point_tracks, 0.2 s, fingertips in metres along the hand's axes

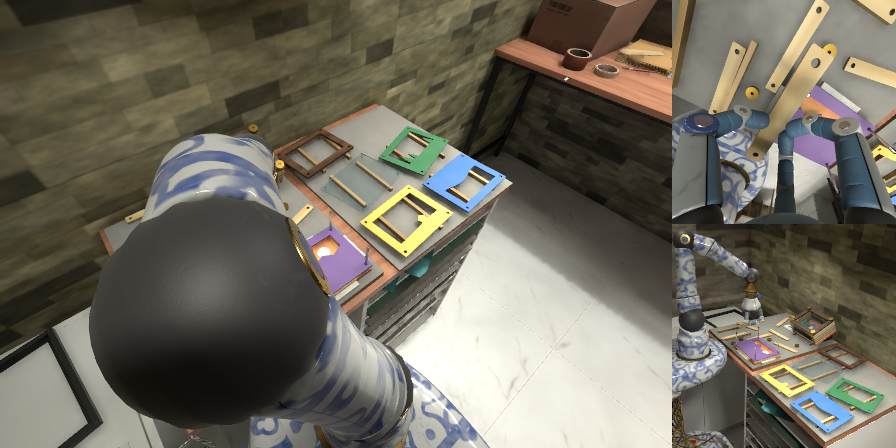R -128 74 639, -4 63 78, 74 -50 44, 14, tips 0 -26 134, 8 7 132, -7 6 133. Base. Camera 663, 0 -64 -77
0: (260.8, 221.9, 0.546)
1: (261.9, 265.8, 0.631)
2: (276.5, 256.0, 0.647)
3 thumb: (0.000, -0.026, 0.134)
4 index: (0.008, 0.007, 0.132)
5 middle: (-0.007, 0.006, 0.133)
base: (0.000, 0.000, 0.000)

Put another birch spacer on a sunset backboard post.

0: (276.8, 228.2, 0.544)
1: (279.1, 270.0, 0.632)
2: (287.8, 264.5, 0.640)
3 thumb: (0.000, -0.019, 0.130)
4 index: (0.008, 0.003, 0.131)
5 middle: (-0.007, 0.001, 0.132)
